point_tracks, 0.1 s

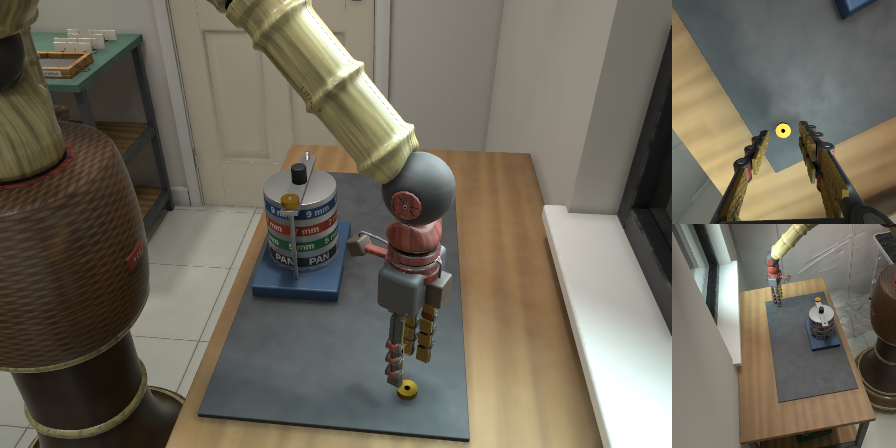R 97 187 836, 2 82 57, 54 -49 68, 48. Base. Camera 709, -3 -82 -57
0: (409.6, 293.0, 0.768)
1: (393.1, 374.3, 0.813)
2: (416.0, 342.8, 0.860)
base: (0.000, 0.000, 0.000)

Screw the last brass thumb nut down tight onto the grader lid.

0: (412.8, 306.4, 0.774)
1: (400.0, 388.3, 0.816)
2: (416.2, 354.0, 0.867)
